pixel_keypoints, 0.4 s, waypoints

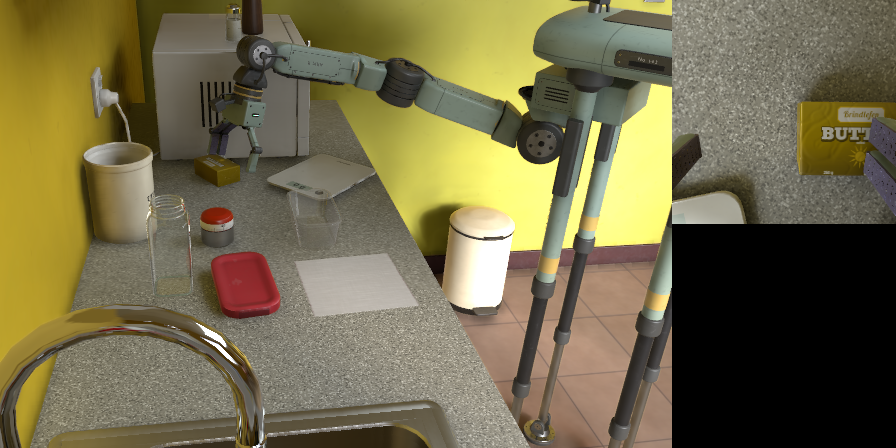R -230 -135 1544, -24 93 26, -67 -36 65, 120. Camera 647, 4 -89 -46

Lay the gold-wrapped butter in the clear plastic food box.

R404339490410434488374404489
